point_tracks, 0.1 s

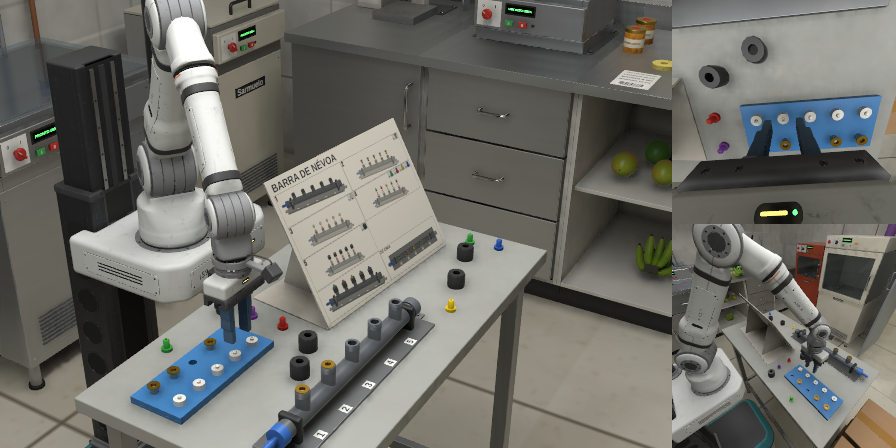R -171 184 1626, 1 89 46, -52 39 -76, 34. Camera 987, -1 -89 -46
0: (232.5, 269.1, 1.571)
1: (245.7, 321.6, 1.646)
2: (227.0, 336.4, 1.606)

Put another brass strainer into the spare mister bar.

0: (212.1, 267.1, 1.600)
1: (225.7, 318.7, 1.675)
2: (207.0, 333.2, 1.635)
